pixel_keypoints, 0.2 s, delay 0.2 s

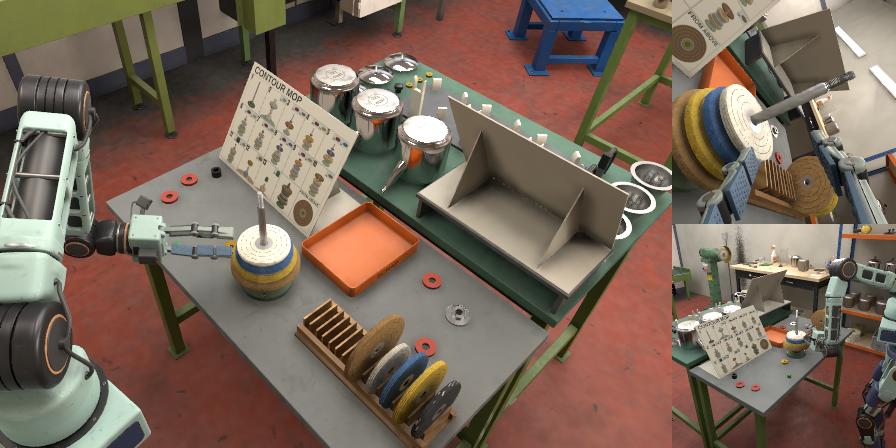R -238 39 1165, 98 5 20, 20 -55 -81, 63. Base. Camera 1046, 4 -70 -71

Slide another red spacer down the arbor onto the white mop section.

R364517460418541476427523463 B500500500
